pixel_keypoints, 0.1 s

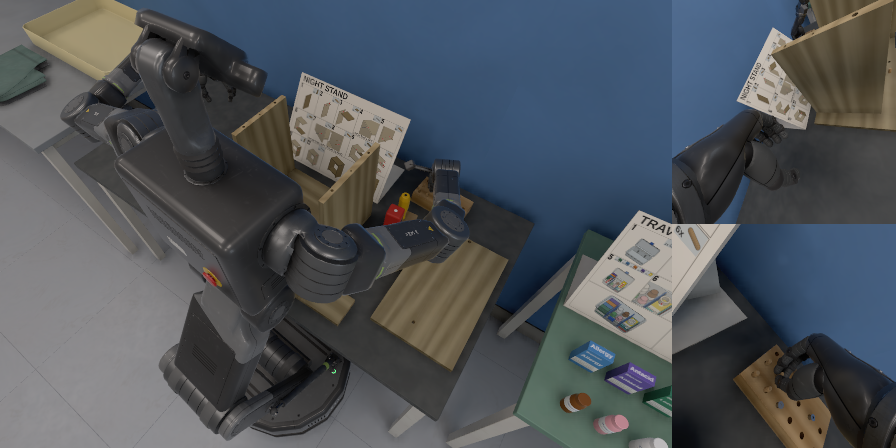R 321 -121 1279, 0 56 83, 31 -79 54, 0, tips 15 41 124, 24 54 125, 6 55 125, -10 42 58, -22 41 52. L -370 -401 1216, 0 56 83, -100 7 -5, 50, tips 15 -14 125, 21 -79 126, 4 -79 126, -13 -80 122, -28 -82 109. Base. Camera 1050, 0 -56 -83

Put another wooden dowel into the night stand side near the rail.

R605401487t500503499i500498499m500498499r500501499l501499501 L373259500370311500395310500t500500500i500500500m500500500r500500500l500500500 B500500500
